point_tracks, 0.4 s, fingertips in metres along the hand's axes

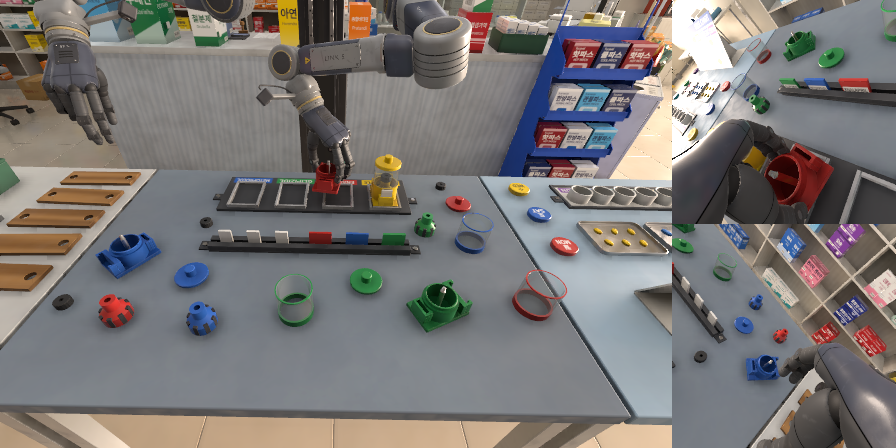R -428 -182 585, -1 77 64, 33 61 -72, 72, tips 15 3 124, 24 90 126, 6 91 125, -10 41 66, -21 39 60. L -20 -120 717, -2 77 63, -80 -39 46, 51, tips 16 -16 124, 23 -82 125, 6 -82 125, -10 -43 56, -22 -42 51. Base. Camera 445, 2 -77 -64
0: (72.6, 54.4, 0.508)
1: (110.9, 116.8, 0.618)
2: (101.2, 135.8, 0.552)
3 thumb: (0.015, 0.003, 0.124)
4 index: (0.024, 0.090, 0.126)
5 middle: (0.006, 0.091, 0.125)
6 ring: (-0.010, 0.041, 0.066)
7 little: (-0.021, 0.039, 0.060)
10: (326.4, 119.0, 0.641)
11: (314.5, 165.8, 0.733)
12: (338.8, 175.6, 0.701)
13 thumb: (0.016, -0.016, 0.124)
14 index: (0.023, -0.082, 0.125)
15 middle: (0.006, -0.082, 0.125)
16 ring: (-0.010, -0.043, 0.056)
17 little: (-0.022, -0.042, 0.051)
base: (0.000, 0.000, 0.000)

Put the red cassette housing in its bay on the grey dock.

0: (72.7, 54.4, 0.508)
1: (111.0, 116.9, 0.618)
2: (101.2, 135.9, 0.552)
5 middle: (0.006, 0.090, 0.125)
7 little: (-0.022, 0.039, 0.060)
10: (338.1, 128.9, 0.653)
11: (326.0, 175.5, 0.739)
12: (347.9, 181.4, 0.720)
13 thumb: (0.017, -0.038, 0.119)
14 index: (0.022, -0.071, 0.124)
15 middle: (0.006, -0.070, 0.123)
16 ring: (-0.011, -0.043, 0.056)
